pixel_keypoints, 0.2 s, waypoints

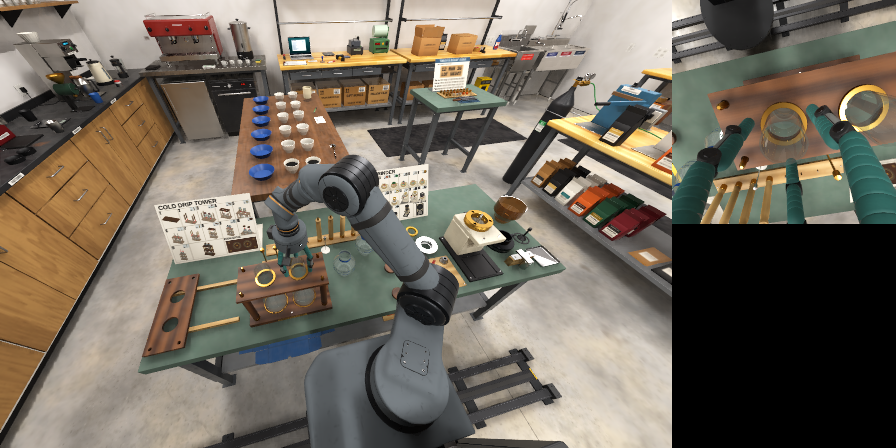R -138 149 800, 0 68 73, -73 50 -47, 80. Base. Camera 953, 0 -68 -73

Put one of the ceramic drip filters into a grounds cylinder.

R455523476471543479448568478
